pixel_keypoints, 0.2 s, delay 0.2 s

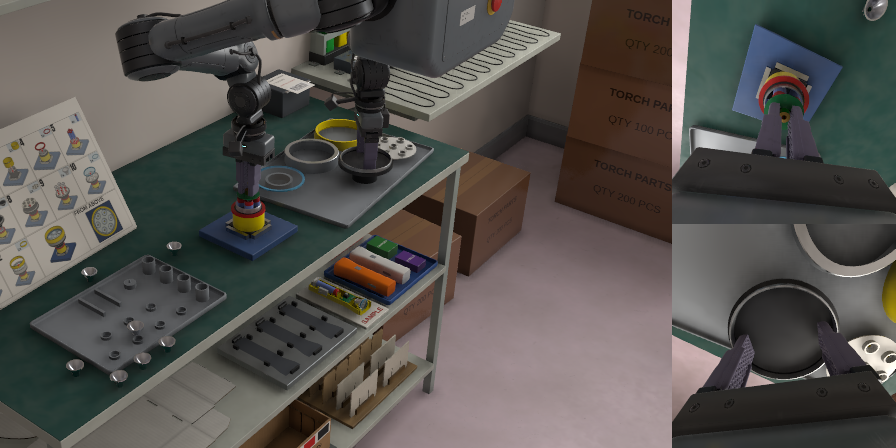R 71 -160 2288, -4 85 53, -15 -53 84, 78. L -182 -76 2028, -6 85 52, -91 -25 32, 13. Base. Camera 1125, 4 -85 -53

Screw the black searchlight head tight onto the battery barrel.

R532329500534415497525381503 L413372502406446501418451502
